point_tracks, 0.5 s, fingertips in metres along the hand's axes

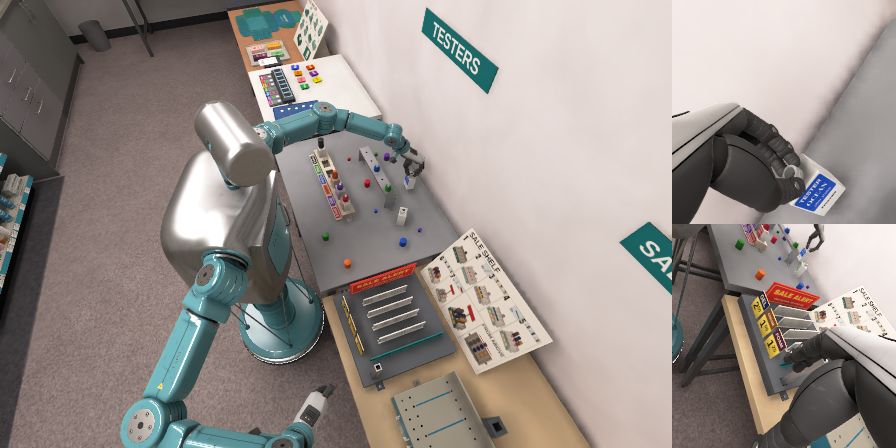R -55 478 797, 2 56 83, 54 -70 47, 96, tips 15 -12 123, 21 106 124, 4 106 125. L 332 -223 1368, 2 56 83, -100 0 3, 10, tips 16 -35 124, 24 -59 125, 6 -60 124. Base. Camera 1114, -2 -56 -83
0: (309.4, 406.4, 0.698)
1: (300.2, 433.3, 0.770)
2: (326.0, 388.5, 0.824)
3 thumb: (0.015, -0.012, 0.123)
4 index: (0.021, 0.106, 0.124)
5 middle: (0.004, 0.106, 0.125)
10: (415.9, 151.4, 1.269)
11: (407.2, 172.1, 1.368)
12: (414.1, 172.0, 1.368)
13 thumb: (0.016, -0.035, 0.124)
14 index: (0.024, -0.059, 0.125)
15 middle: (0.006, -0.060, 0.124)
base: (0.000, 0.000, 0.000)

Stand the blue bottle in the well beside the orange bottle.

0: (309.4, 406.5, 0.698)
1: (300.1, 433.3, 0.770)
2: (326.0, 388.6, 0.824)
10: (406.8, 127.8, 1.212)
11: (399.6, 151.1, 1.311)
12: (404.4, 150.9, 1.311)
13 thumb: (0.017, -0.049, 0.119)
14 index: (0.022, -0.052, 0.122)
15 middle: (0.006, -0.053, 0.122)
